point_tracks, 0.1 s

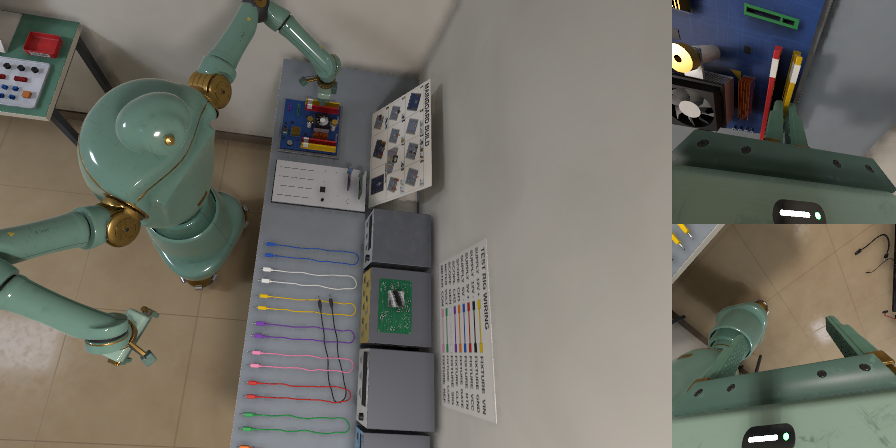R -499 287 995, -14 31 94, -41 84 -34, 110. L -52 -486 1553, -12 31 94, 7 -95 31, 5. Base. Camera 1371, 14 -31 -94
0: (122.0, 333.4, 0.882)
1: (154.1, 311.9, 1.017)
2: (124.3, 359.9, 0.973)
10: (324.6, 81.3, 1.440)
11: (322.1, 98.2, 1.557)
12: (321.6, 103.5, 1.549)
base: (0.000, 0.000, 0.000)

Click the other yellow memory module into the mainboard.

0: (122.8, 333.1, 0.882)
1: (154.6, 311.6, 1.017)
2: (124.9, 359.6, 0.973)
10: (324.5, 83.0, 1.449)
11: (321.8, 100.2, 1.565)
12: (321.4, 104.5, 1.559)
